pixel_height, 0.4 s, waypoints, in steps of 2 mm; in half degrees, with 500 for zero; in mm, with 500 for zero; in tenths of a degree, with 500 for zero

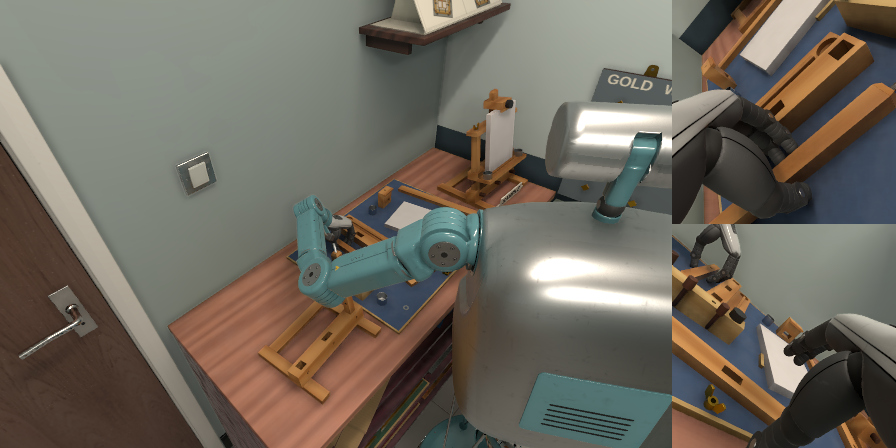R 317 817 822, -23 91 35, -52 -42 74, 96, tips 15 -12 123, 21 106 124, 4 106 125. L -29 871 944, 0 100 0, -73 0 -69, 29, tips 15 -25 124, 24 -69 125, 6 -68 125. Base. Camera 1696, -4 64 77, 100 6 0

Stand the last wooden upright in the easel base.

R460254439t500500500i500500500 L341244412500500500491t500495500i500504500m500505500 B500500500
